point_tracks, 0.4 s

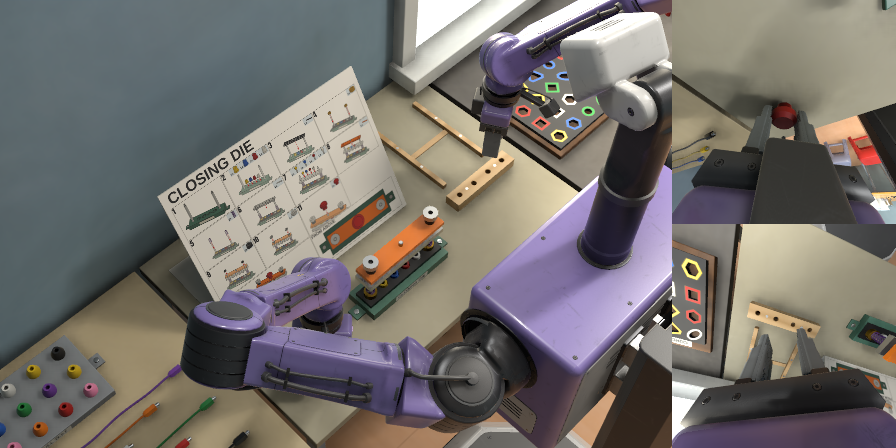R 286 -151 1778, 2 58 81, -28 78 -55, 36. L -20 252 1627, 2 77 63, 100 0 -3, 34. Base. Camera 1496, -2 -58 -81
0: (500.0, 95.0, 1.680)
1: (495.0, 129.0, 1.793)
2: (489.0, 151.8, 1.762)
10: (320.8, 323.2, 1.551)
11: (339.1, 374.2, 1.626)
12: (306.5, 374.0, 1.628)
base: (0.000, 0.000, 0.000)

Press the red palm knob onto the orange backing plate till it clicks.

10: (328.9, 308.2, 1.531)
11: (343.8, 360.8, 1.606)
12: (316.8, 360.2, 1.608)
